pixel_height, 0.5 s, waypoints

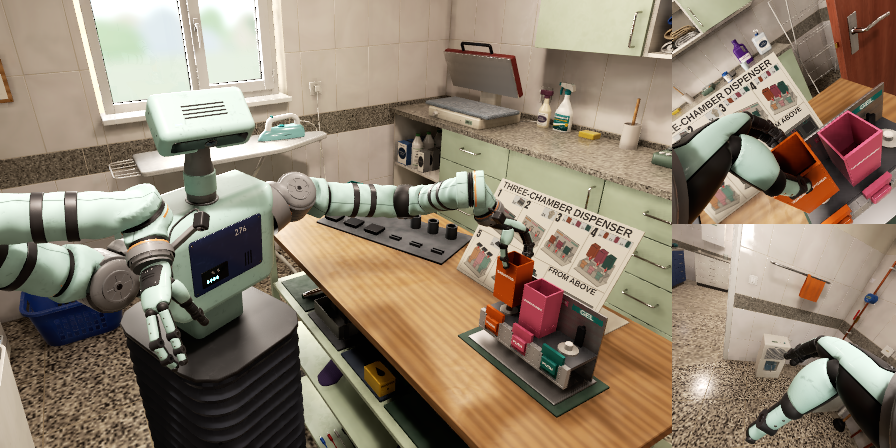R -212 421 532, 46 88 -12, -6 -11 -99, 81, tips 13 -10 103, 18 89 104, 3 90 105. L 384 540 928, 12 96 -24, -90 0 -44, 48, tips 14 -9 105, 18 -70 105, 3 -69 106. Base. Camera 760, -1 43 90, 100 3 0

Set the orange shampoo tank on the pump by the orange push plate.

R190338339 L514271190500500500485t500489499i500505500m500506499 B500500500
